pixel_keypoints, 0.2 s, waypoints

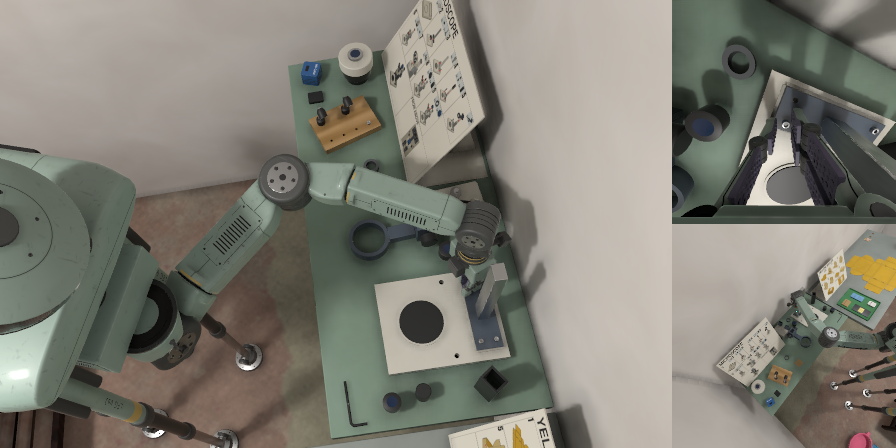R 283 125 1290, 11 49 86, 47 74 -48, 18. Base. Camera 1295, -10 -42 -90

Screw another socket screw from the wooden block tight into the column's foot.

R634548500621580498638591502 B500500500
